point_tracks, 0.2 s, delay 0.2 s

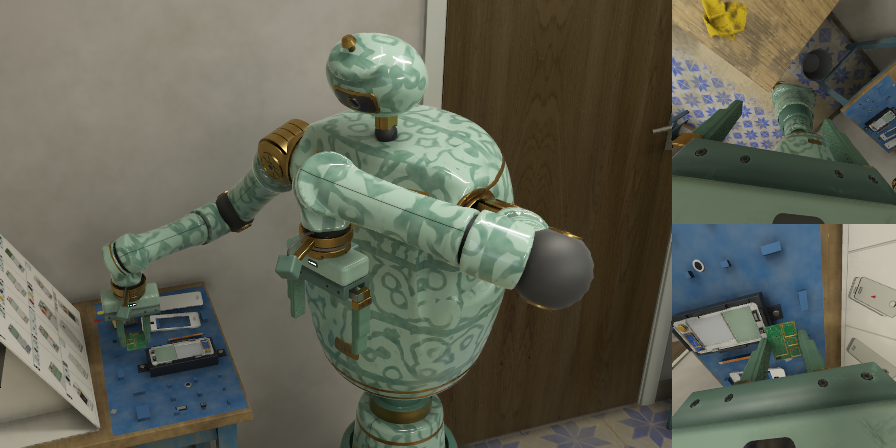R -420 239 1758, -4 84 54, -95 14 -28, 39. L -11 137 1138, 1 89 46, -69 -32 64, 110. Base. Camera 1074, -1 -89 -45
0: (128.7, 291.5, 1.694)
1: (148.2, 334.9, 1.767)
2: (119.6, 339.8, 1.750)
10: (325.5, 246.5, 1.083)
11: (294.8, 305.5, 1.180)
12: (361.1, 344.2, 1.096)
base: (0.000, 0.000, 0.000)

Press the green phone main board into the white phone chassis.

0: (156.0, 293.0, 1.705)
1: (175.5, 339.1, 1.768)
2: (148.6, 344.2, 1.753)
10: (325.6, 246.4, 1.083)
11: (294.9, 305.5, 1.180)
12: (361.1, 344.2, 1.096)
